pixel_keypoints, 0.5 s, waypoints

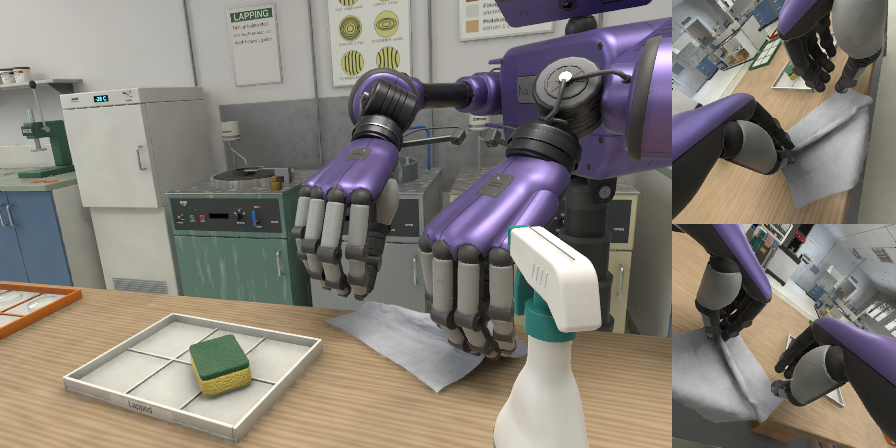R 40 91 769, -3 100 9, -47 6 -88, 18, tips 26 60 218, 37 104 219, 7 104 219, -22 105 212, -48 109 191. L 183 147 658, 7 96 26, 87 -19 45, 0, tips 26 -72 218, 37 -94 220, 7 -89 219, -22 -88 213, -49 -92 191. Camera 373, -7 -96 -26

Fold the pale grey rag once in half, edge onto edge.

R518495504517605492505608487t500500500i500500500m500500500l500499500 L631535499636655500625661501t505462484i498522491m501510495r500500500l500500500
